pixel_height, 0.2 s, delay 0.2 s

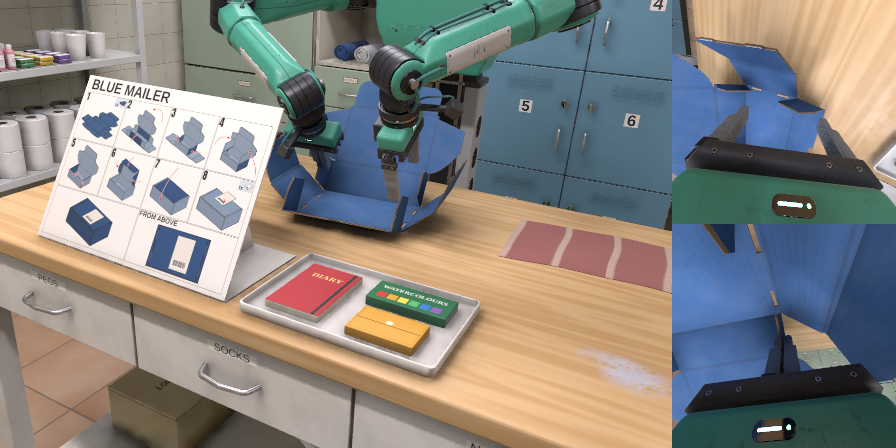R -9 402 1298, 23 81 54, -92 0 39, 2. L 138 347 1074, 16 93 34, -38 38 -84, 101. Base. Camera 468, 2 39 92, 100 -4 0

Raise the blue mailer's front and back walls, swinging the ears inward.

R323165061500501501498 L405186093500497500500 B500500500
